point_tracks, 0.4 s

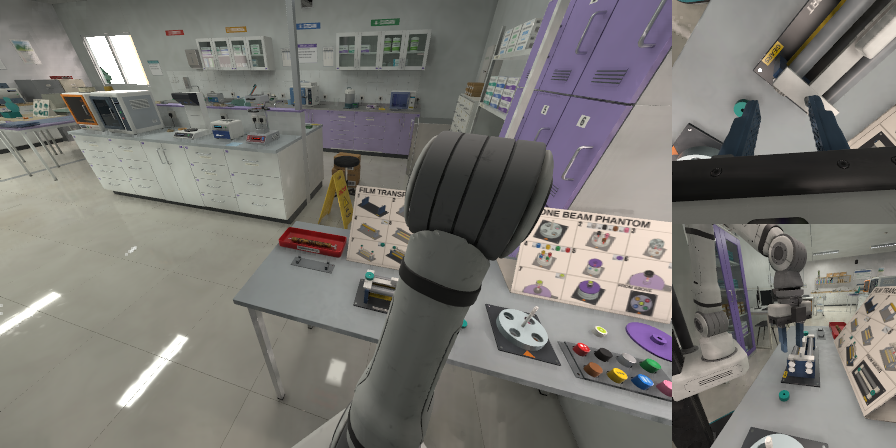R 300 185 655, -1 83 56, -49 -49 72, 44. Base. Camera 638, 0 -83 -55
0: (452.9, 256.4, 0.588)
1: (450.1, 296.1, 0.632)
2: (431.6, 280.6, 0.678)
base: (0.000, 0.000, 0.000)

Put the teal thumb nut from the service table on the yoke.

0: (480.6, 275.8, 0.585)
1: (478.5, 310.7, 0.638)
2: (453.7, 300.7, 0.666)
